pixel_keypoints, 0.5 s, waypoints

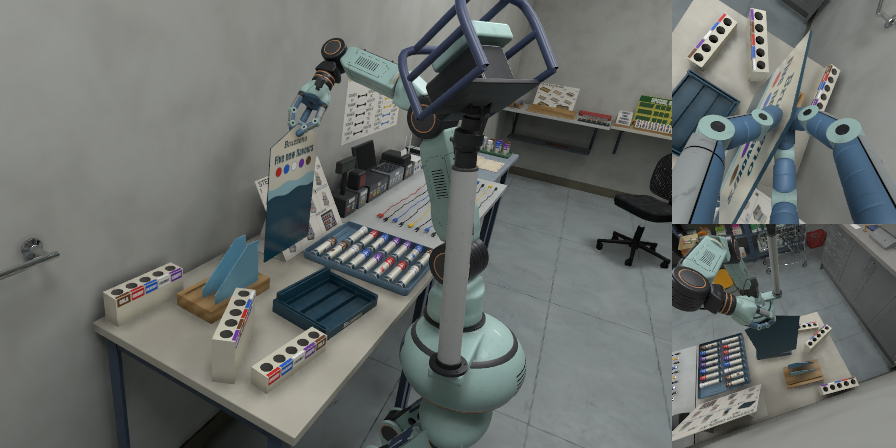R -107 -250 1306, -44 87 -22, -85 -32 41, 0, tips 0 -9 146, 5 4 146, -5 4 146. Base. Camera 853, 11 -90 -41

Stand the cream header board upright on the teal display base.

R494344518481402518470397528t500521487i476485480m524485480 B500500500
